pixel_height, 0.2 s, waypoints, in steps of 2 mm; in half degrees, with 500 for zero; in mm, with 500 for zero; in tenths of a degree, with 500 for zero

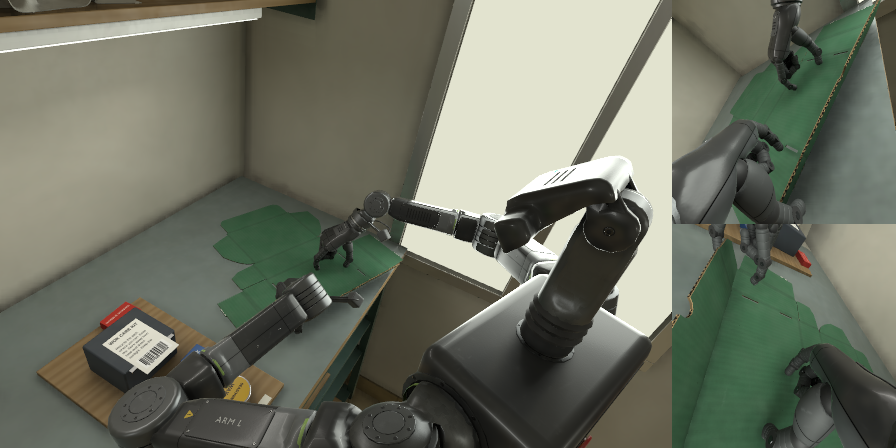R 96 756 850, 0 100 1, -95 0 -30, 45, tips 15 6 121, 15 88 122, 7 44 74, -10 41 66, -22 39 60. L 12 732 641, -7 99 8, 13 8 -99, 45, tips 15 -6 121, 15 -89 123, 6 -44 75, -10 -40 66, -21 -39 60. Base. Camera 1621, 8 58 81, 99 -14 0

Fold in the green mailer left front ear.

R331269425499500500499t497500501i500500500m500500500r500500500l500500500 L291304450500502500499t500500500i500500500m500500501r500500500l500500501 B500500500
